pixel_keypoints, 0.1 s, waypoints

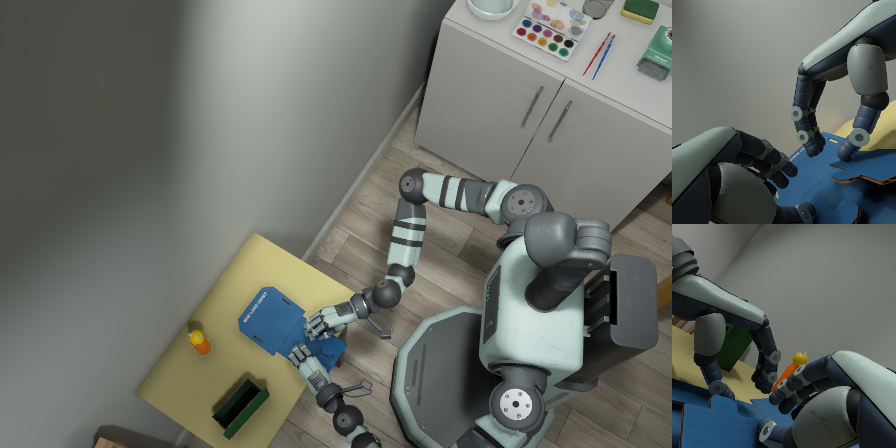R -46 276 1673, -59 66 47, -73 -18 -66, 15, tips 14 28 103, 17 54 104, 4 56 105, -10 59 102. L -76 314 1661, -36 -29 89, 51 74 44, 25, tips 13 -21 104, 18 -59 105, 4 -58 105, -10 -59 102. Base. Camera 1681, 1 -39 -92

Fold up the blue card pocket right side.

R507626504486671507471670501t498488502i500505501m500502500r500500500 L486729503475705505462681501t500514501i500500500m500500500r500500500 B500500500
